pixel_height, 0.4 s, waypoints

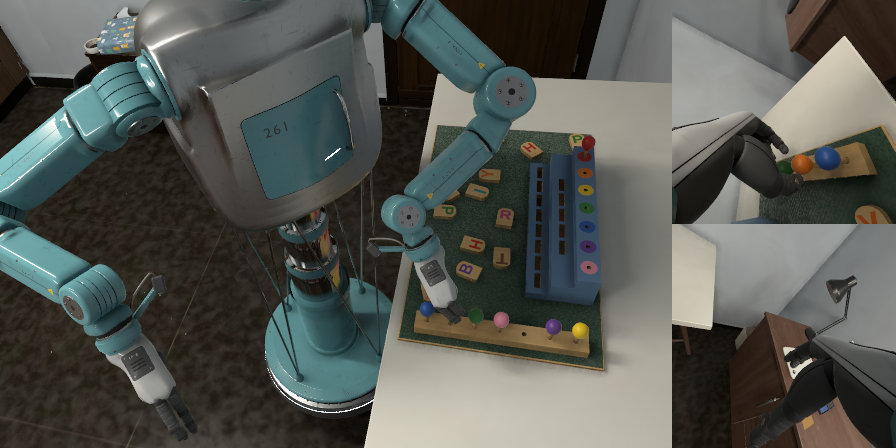R -364 850 356, 0 100 0, 53 0 -85, 96, tips 15 -12 123, 21 106 124, 4 106 125. L 104 983 572, 33 94 10, -29 0 96, 22, tips 15 -21 124, 16 -73 125, 6 -43 74. Camera 1086, -9 77 63, 99 12 0

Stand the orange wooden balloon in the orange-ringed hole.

R174398237 L450310084500500500501t500500500i500501500m500500500
